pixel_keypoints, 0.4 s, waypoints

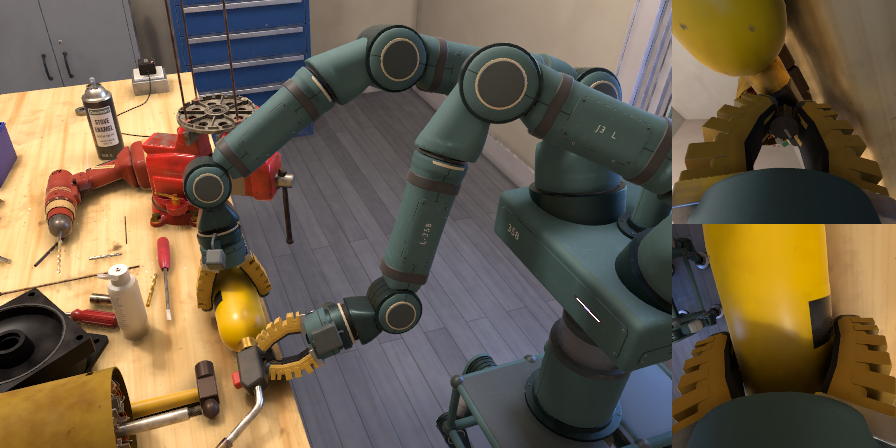R -165 118 941, 16 92 35, -95 23 -19, 66. L -96 190 833, -93 37 -5, 37 93 2, 15. Camera 688, -1 -81 -59

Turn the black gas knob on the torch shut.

R384508503422600502377617503 L508645500435703498430684502
